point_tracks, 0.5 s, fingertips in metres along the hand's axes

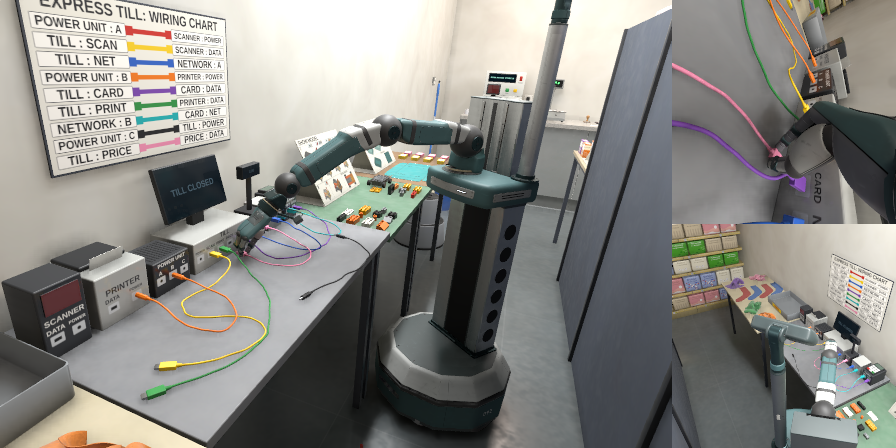R -275 82 1222, -38 75 54, -58 26 -77, 7, tips 15 28 125, 16 55 126, 6 44 63. Base. Camera 1343, 5 -93 -36
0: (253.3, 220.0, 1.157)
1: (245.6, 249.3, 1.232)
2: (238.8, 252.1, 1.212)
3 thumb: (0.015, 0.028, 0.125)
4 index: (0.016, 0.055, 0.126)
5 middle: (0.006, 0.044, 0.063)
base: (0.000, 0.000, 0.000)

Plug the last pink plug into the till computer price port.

0: (254.4, 220.5, 1.150)
1: (245.3, 250.0, 1.223)
2: (240.3, 252.2, 1.207)
3 thumb: (0.015, 0.040, 0.122)
4 index: (0.018, 0.044, 0.122)
5 middle: (0.006, 0.045, 0.062)
